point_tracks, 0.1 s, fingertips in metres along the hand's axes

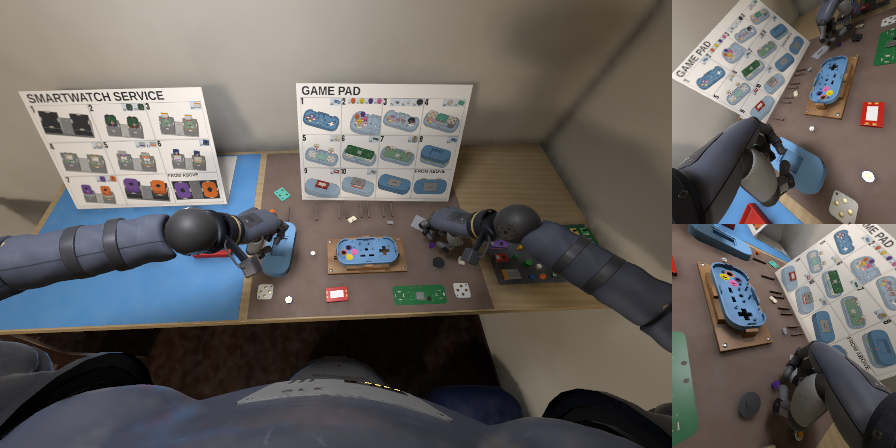R 251 46 714, 0 53 85, -67 -63 39, 3, tips 18 33 106, 18 60 107, 6 43 74, -10 40 66, -21 39 60. L -143 52 631, 0 53 85, -61 67 -42, 2, tips 17 -35 106, 18 -60 108, 6 -44 74, -9 -40 66, -22 -39 59. Base. Head 4 58. Camera 652, 0 -53 -85
0: (449.3, 215.2, 0.612)
1: (436.7, 244.1, 0.710)
2: (429.3, 238.2, 0.719)
3 thumb: (0.018, 0.033, 0.106)
4 index: (0.018, 0.060, 0.107)
5 middle: (0.006, 0.043, 0.074)
6 ring: (-0.010, 0.040, 0.066)
7 little: (-0.021, 0.039, 0.060)
10: (259.2, 217.1, 0.529)
11: (268.1, 249.6, 0.627)
12: (275.0, 242.7, 0.636)
13 thumb: (0.017, -0.035, 0.106)
14 index: (0.018, -0.060, 0.108)
15 middle: (0.006, -0.044, 0.074)
16 ring: (-0.009, -0.040, 0.066)
17 little: (-0.022, -0.039, 0.059)
base: (0.000, 0.000, 0.000)
head: (0.070, 1.013)

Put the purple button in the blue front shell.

0: (446.5, 218.2, 0.623)
1: (434.5, 246.3, 0.720)
2: (427.2, 240.4, 0.729)
3 thumb: (0.017, 0.033, 0.106)
4 index: (0.018, 0.060, 0.108)
6 ring: (-0.010, 0.040, 0.065)
10: (259.3, 217.0, 0.529)
11: (268.1, 249.5, 0.627)
12: (275.0, 242.6, 0.636)
14 index: (0.018, -0.059, 0.108)
15 middle: (0.006, -0.044, 0.073)
17 little: (-0.021, -0.039, 0.059)
